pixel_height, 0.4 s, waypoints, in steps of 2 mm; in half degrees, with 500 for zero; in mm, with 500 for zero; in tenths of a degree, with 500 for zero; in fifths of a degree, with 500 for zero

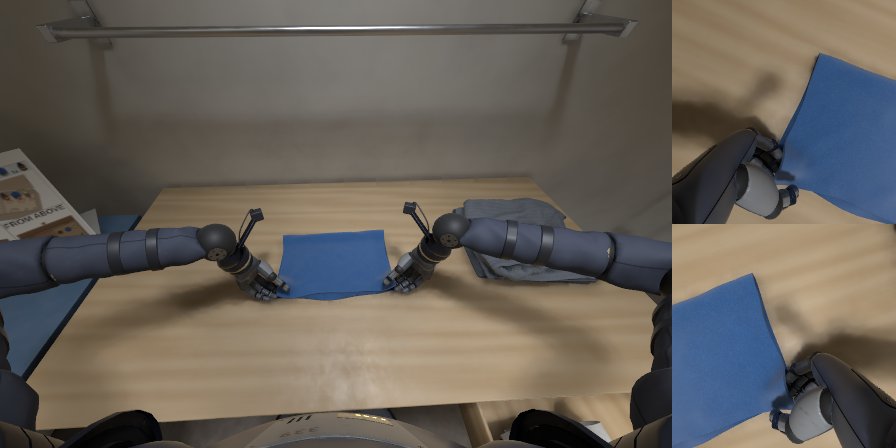R 143 553 282, -69 64 -35, 47 76 45, 20, tips 15 29 124, 21 64 125, 4 65 125, -13 65 122, -27 67 109. L -141 553 263, 72 64 -26, 52 -76 -39, 20, tips 15 -29 124, 21 -64 125, 4 -64 125, -13 -65 122, -27 -67 109. Base. Head 0 49. Camera 1388, 0 75 66, 100 0 0

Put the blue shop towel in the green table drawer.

R387280417500500500499t500500500i500501500m500500500r500500500l500500500 L282286417500500500501t500502500i500500500m500500500r500500500l500500500 B500500500
